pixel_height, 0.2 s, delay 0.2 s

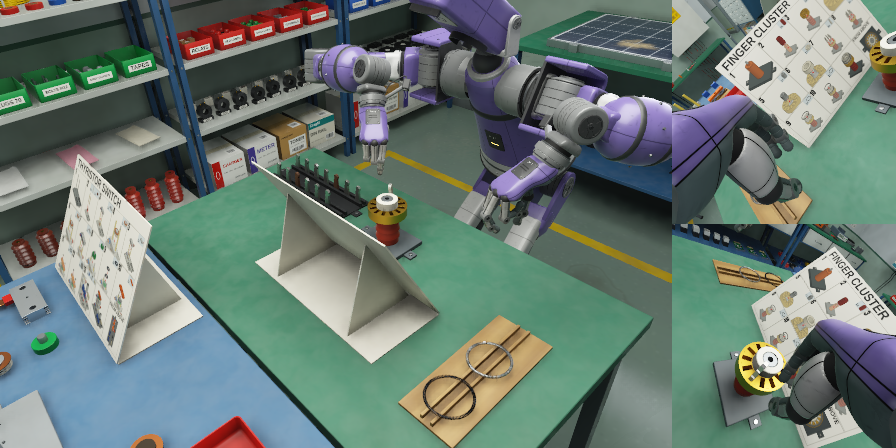R 62 610 1089, 1 100 0, -8 0 -100, 10, tips 15 29 124, 15 65 126, 7 43 72, -10 40 65. L 283 591 806, -1 100 0, 97 1 26, 33, tips 15 -22 124, 24 -71 125, 6 -71 125, -10 -40 66. Base. Camera 794, -4 58 81, 100 7 0

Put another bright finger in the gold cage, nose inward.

R362171122500427500501t501499501i500500500m499500502r500500501 L504220204500500500501t500500500i500500500m500500500r500500500 B500500500
